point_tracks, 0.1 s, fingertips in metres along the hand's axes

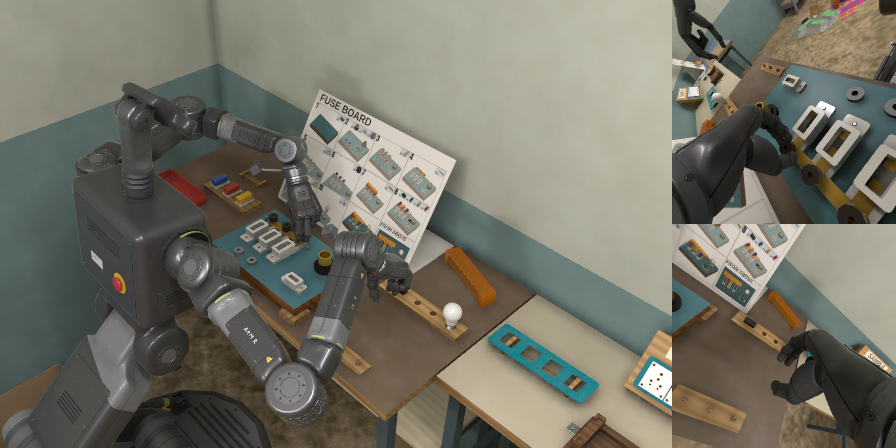R 107 152 1590, -1 78 62, 74 -41 53, 31, tips 15 24 124, 23 69 125, 6 70 125, -10 40 66, -22 39 60. L -96 26 1905, -2 78 62, -35 -59 73, 17, tips 18 -30 125, 23 -62 125, 7 -63 125, -10 -41 57, -21 -40 51. Base. Camera 1272, 1 -79 -62
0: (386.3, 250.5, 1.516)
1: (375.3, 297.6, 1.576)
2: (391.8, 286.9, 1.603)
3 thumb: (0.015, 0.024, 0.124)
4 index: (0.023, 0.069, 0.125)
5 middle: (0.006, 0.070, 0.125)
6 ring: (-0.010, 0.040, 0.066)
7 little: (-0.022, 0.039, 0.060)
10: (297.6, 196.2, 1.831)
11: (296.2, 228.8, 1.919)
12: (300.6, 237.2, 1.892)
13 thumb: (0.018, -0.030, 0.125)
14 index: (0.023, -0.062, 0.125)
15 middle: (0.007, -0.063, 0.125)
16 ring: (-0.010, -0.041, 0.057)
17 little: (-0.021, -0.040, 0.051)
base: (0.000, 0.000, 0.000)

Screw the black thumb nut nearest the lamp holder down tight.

0: (386.7, 250.7, 1.516)
1: (375.5, 297.8, 1.577)
2: (392.0, 287.1, 1.604)
5 middle: (0.006, 0.071, 0.125)
7 little: (-0.021, 0.039, 0.060)
10: (298.3, 195.6, 1.832)
11: (300.3, 230.0, 1.915)
12: (298.7, 235.3, 1.897)
13 thumb: (0.015, -0.045, 0.121)
14 index: (0.022, -0.054, 0.123)
15 middle: (0.006, -0.057, 0.122)
16 ring: (-0.011, -0.042, 0.056)
17 little: (-0.021, -0.040, 0.052)
